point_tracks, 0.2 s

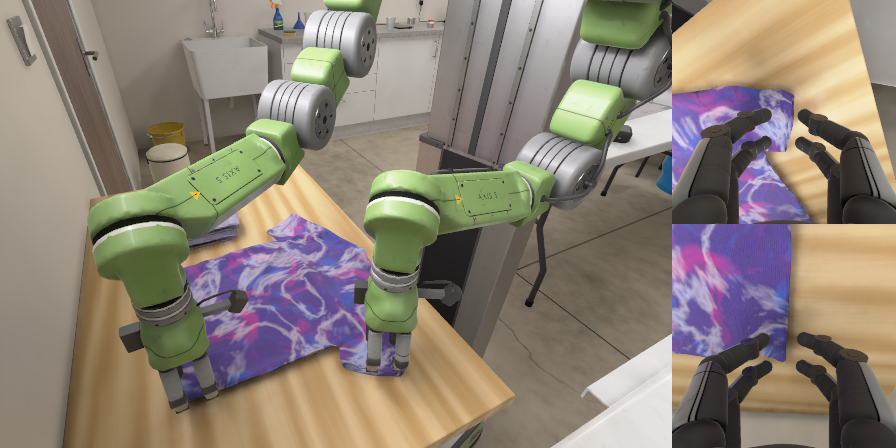R -198 214 507, -3 80 60, 46 54 -70, 29, tips 19 -23 147, 18 23 147, -18 22 147, -18 -23 147. L 71 189 554, -1 81 58, -6 58 -81, 28, tips 18 23 147, 18 -22 147, -18 -22 147, -18 22 147. Base. Camera 518, 1 -82 -57
0: (171.4, 322.3, 0.435)
1: (188.8, 363.3, 0.524)
2: (195.5, 393.2, 0.490)
3: (0.019, -0.023, 0.147)
4: (0.018, 0.023, 0.147)
5: (-0.018, 0.022, 0.147)
6: (-0.018, -0.023, 0.147)
10: (390.2, 292.2, 0.484)
11: (382.9, 362.1, 0.534)
12: (381.6, 334.6, 0.574)
13: (0.018, 0.023, 0.147)
14: (0.018, -0.022, 0.147)
15: (-0.018, -0.022, 0.147)
16: (-0.018, 0.022, 0.147)
base: (0.000, 0.000, 0.000)

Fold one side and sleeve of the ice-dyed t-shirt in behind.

0: (172.1, 325.1, 0.438)
1: (189.2, 365.5, 0.527)
2: (195.8, 395.4, 0.492)
5: (-0.018, 0.023, 0.147)
10: (389.9, 294.4, 0.484)
11: (382.5, 363.5, 0.536)
12: (381.2, 335.2, 0.575)
13: (0.018, 0.022, 0.147)
14: (0.018, -0.023, 0.147)
15: (-0.018, -0.023, 0.147)
